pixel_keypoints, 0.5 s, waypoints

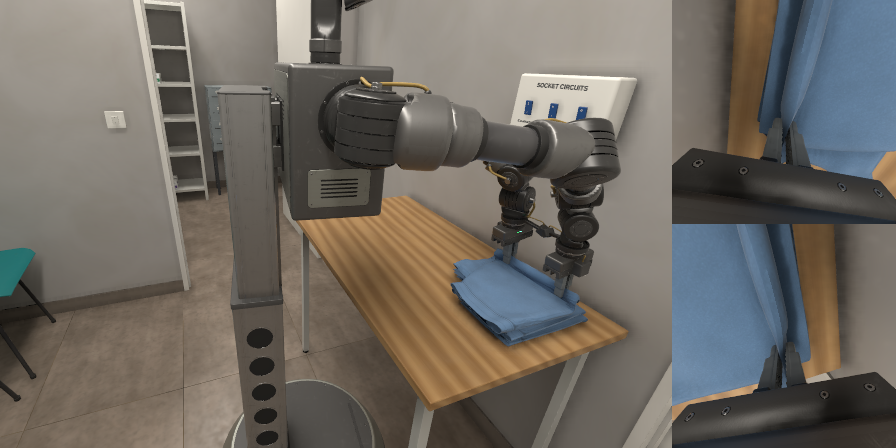R 596 176 925, 12 88 47, 92 -27 28, 7. L 532 106 1074, 13 88 47, -92 28 -28, 7. Base. Camera 1397, 3 -91 -41

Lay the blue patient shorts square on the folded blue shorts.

R731544505720602506725598503 L676502504669554505673551503 B500500500
